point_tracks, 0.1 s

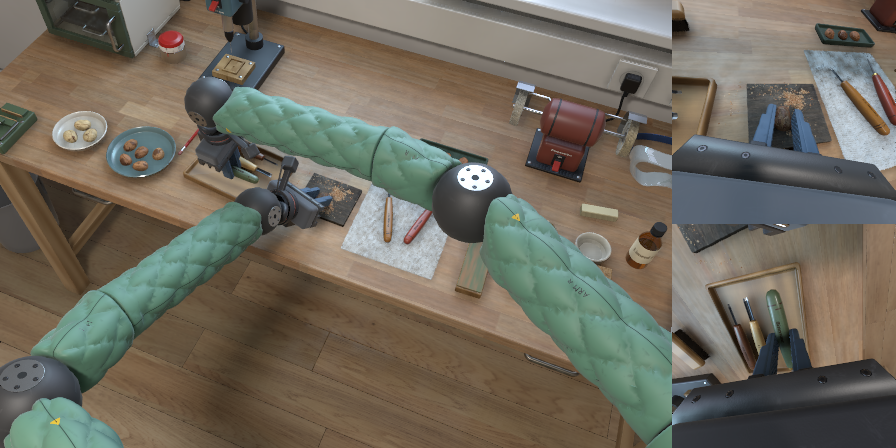R -214 -115 1321, 5 48 87, -46 79 -41, 17. L -33 -56 1338, 53 -16 83, 76 54 -38, 23. Camera 1075, 2 -59 -81
0: (219.0, 131.6, 1.216)
1: (235.6, 160.2, 1.329)
2: (226.1, 174.0, 1.314)
10: (284.8, 204.0, 1.238)
11: (326.9, 201.5, 1.330)
12: (311.4, 190.7, 1.346)

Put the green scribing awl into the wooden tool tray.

0: (217.5, 134.6, 1.219)
1: (232.3, 166.2, 1.328)
2: (227.0, 173.4, 1.320)
10: (284.8, 204.0, 1.238)
11: (326.5, 201.3, 1.330)
12: (311.7, 190.9, 1.346)
